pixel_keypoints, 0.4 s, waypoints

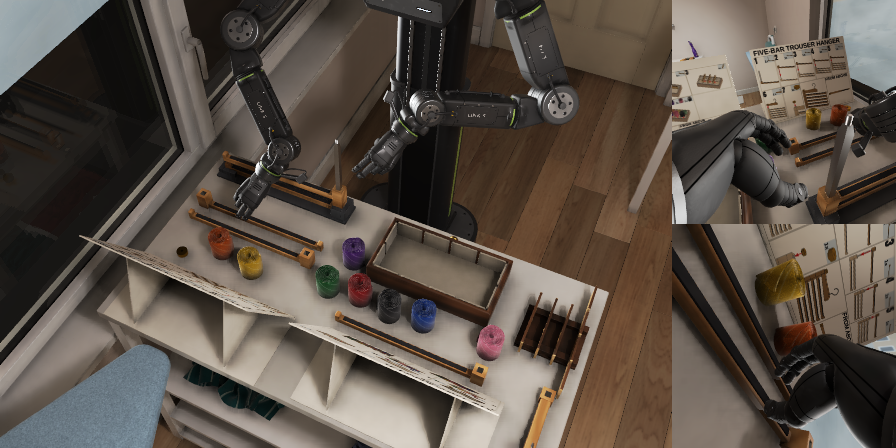R -227 -37 1826, -39 38 84, -45 71 -54, 27, tips 13 20 104, 20 60 105, 5 59 105, -9 34 55, -18 33 50. L 64 -142 1671, -48 31 82, 45 -71 54, 43, tips 13 -12 105, 20 -67 105, 5 -67 105, -8 -33 55, -19 -34 49. Base. Camera 1463, -4 -61 -79

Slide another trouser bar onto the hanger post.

R425447500415468499407485501t500500500i500500500m500500500r500500500l500500500 L563339453539362455528386457t500500500i500500500m500500500r500500500l501501501 B500500500
